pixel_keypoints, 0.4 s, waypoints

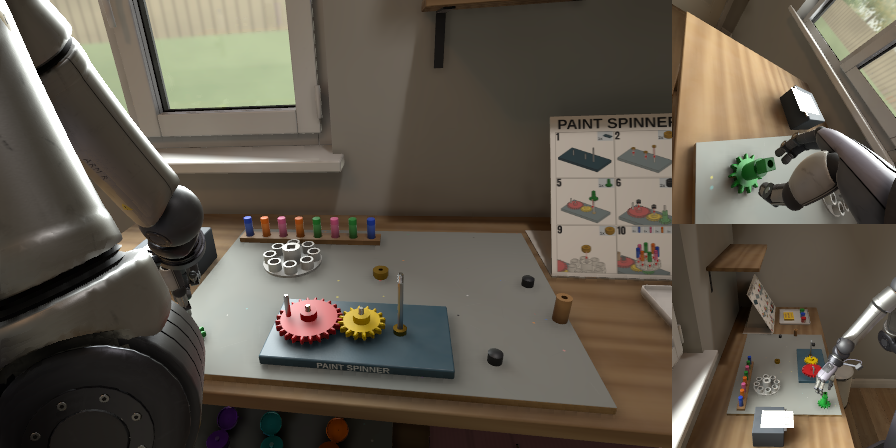R -227 117 606, 7 90 43, -43 -36 83, 35, tips 13 15 105, 20 63 106, 6 63 105, -8 34 55. Base. Camera 435, -6 -90 -43

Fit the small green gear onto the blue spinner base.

R328534523349651525345623517t500503500i500498500m500499499r500500500
